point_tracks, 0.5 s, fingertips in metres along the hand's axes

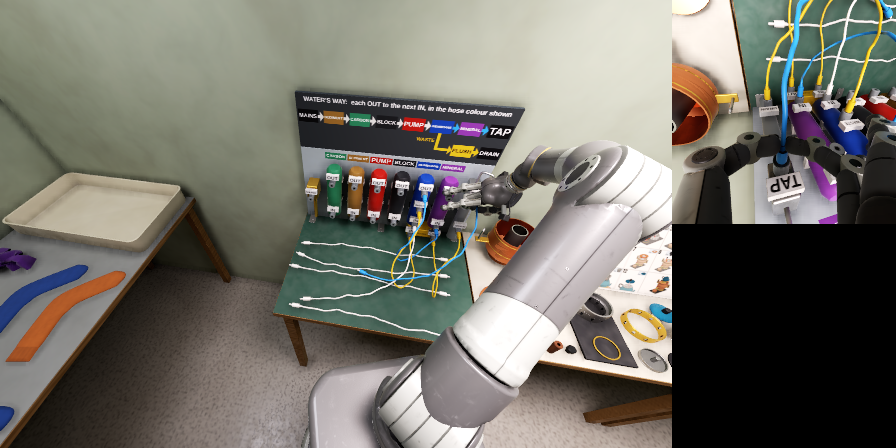R 484 -50 946, -17 36 92, -95 -30 -6, 3, tips 0 -16 156, 30 110 168, 0 11 158, -30 109 168. Base. Head -8 48. Camera 1711, 0 -67 -74
0: (497.9, 192.8, 0.836)
1: (476.1, 209.7, 0.946)
2: (470.1, 207.7, 0.945)
3 thumb: (0.000, -0.016, 0.156)
4 index: (0.030, 0.110, 0.168)
5 middle: (0.000, 0.011, 0.158)
6 ring: (-0.030, 0.109, 0.168)
base: (0.000, 0.000, 0.000)
head: (-0.141, 0.838)

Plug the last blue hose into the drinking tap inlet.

0: (494.3, 187.9, 0.850)
1: (472.8, 204.9, 0.960)
2: (467.7, 203.2, 0.959)
3 thumb: (0.000, -0.008, 0.153)
4 index: (0.030, 0.098, 0.175)
5 middle: (0.000, -0.001, 0.152)
6 ring: (-0.030, 0.096, 0.175)
base: (0.000, 0.000, -0.001)
